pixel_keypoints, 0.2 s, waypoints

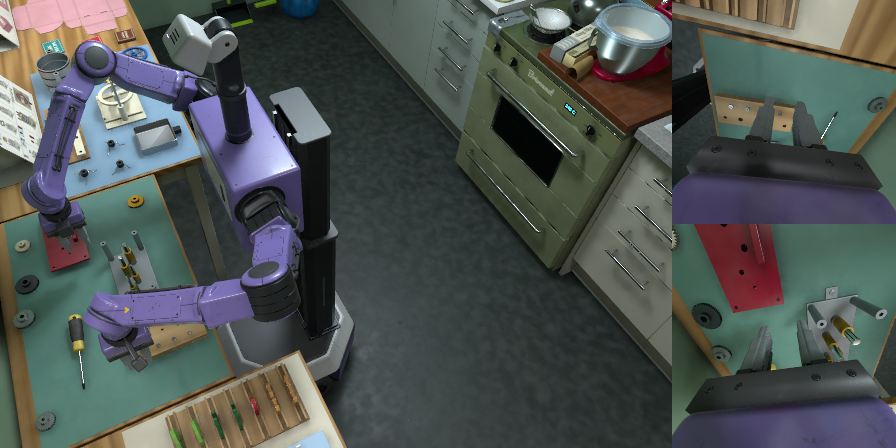R -682 47 1466, 0 61 79, 90 -35 27, 37. L -438 300 1240, 0 61 79, -90 35 -27, 29. Base. Camera 1309, 1 -61 -79

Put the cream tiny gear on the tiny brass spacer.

R203480518211527517232517517 L288662500 B500500500
